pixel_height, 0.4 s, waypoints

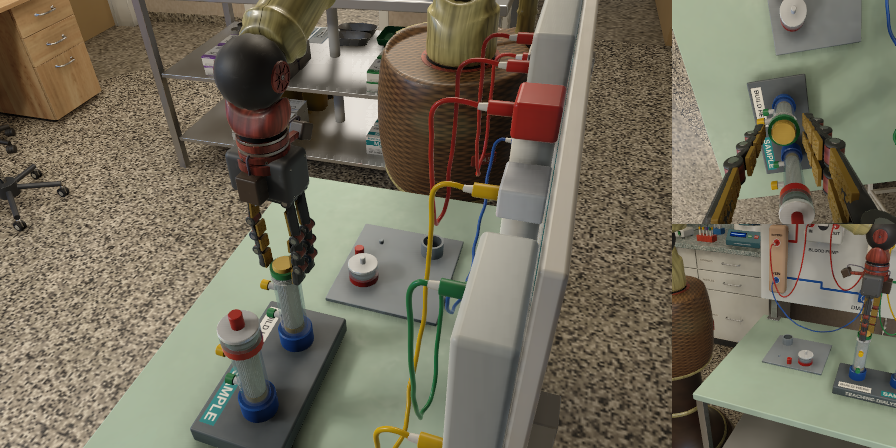R -115 532 599, -1 100 -1, 89 0 -46, 50. Base. Camera 734, -5 62 78, 100 8 0

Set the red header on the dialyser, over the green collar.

R281248219500500500521 B500500500
